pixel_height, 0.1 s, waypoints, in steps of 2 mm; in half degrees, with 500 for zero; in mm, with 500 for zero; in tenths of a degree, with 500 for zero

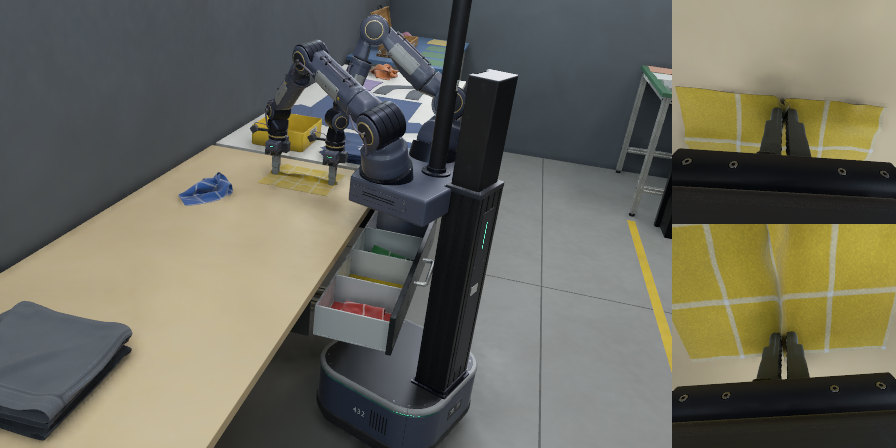R 53 819 2126, 1 100 0, 29 0 96, 5. L -150 819 2189, 0 100 0, 30 0 95, 4. Base. Camera 1633, 3 42 91, 100 -8 0

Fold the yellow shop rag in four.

R331181406501500501495 L275171405500499500502
